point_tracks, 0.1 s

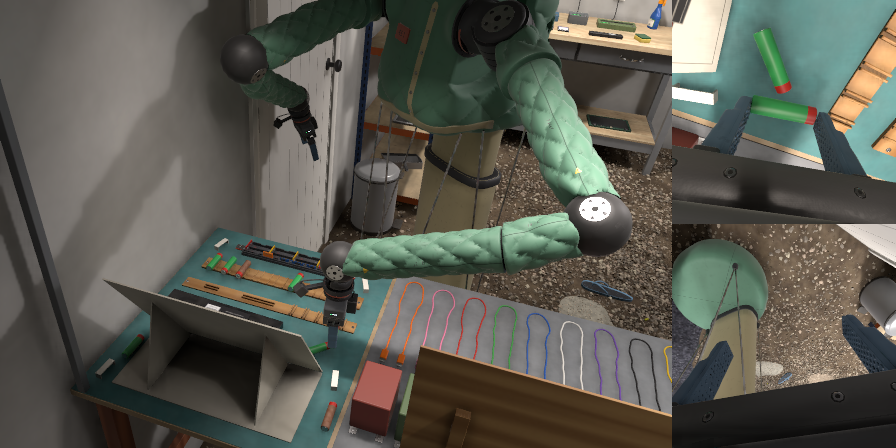R -94 -270 2002, 19 71 68, -36 -59 72, 110. L -3 251 1309, -6 82 57, 14 -56 82, 64. Base. Camera 1004, 6 -82 -57
0: (301.3, 119.6, 1.921)
1: (315.0, 156.8, 1.955)
2: (303.0, 138.9, 2.049)
10: (336.8, 291.8, 1.241)
11: (336.0, 317.9, 1.343)
12: (331.0, 343.4, 1.274)
base: (0.000, 0.000, 0.000)

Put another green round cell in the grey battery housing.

0: (301.3, 119.6, 1.921)
1: (315.0, 156.8, 1.955)
2: (303.1, 138.9, 2.049)
10: (331.4, 272.4, 1.272)
11: (327.5, 300.8, 1.370)
12: (329.6, 322.3, 1.309)
